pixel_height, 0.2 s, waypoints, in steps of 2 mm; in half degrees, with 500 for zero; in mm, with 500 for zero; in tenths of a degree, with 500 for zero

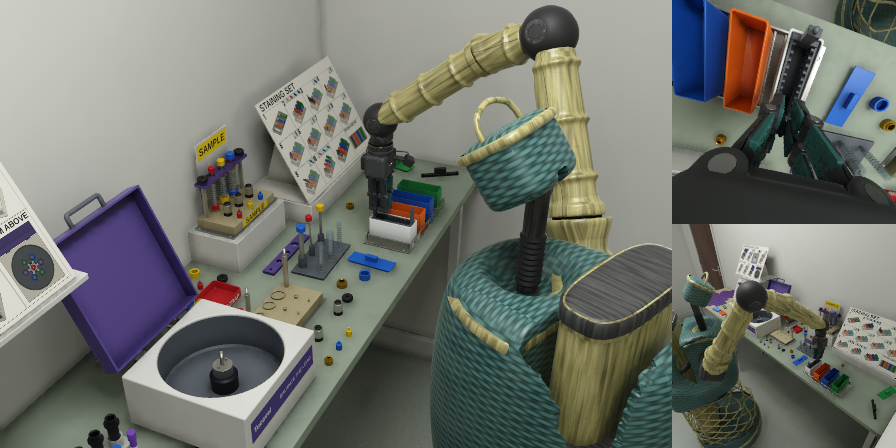R 93 1016 1789, 0 100 -1, -44 -1 -90, 11. Base. Camera 1922, -1 52 86, 100 2 0

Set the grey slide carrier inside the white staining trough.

R380204451500500500495 B500500500
